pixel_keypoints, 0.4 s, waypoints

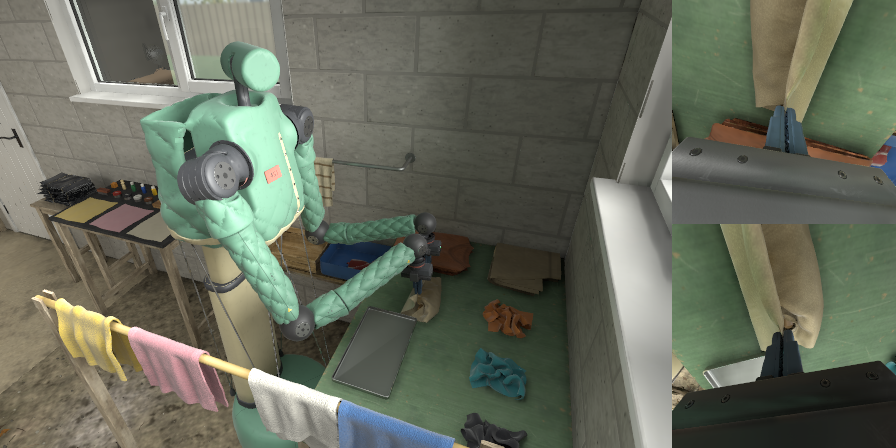R 318 257 1589, 15 86 49, 91 8 -42, 2. L 383 177 1718, 16 86 49, -91 -7 42, 2. Base. Camera 1974, -6 -85 -53

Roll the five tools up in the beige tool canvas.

R586565495583601498591603495 L594530496591565498599566496 B500500500
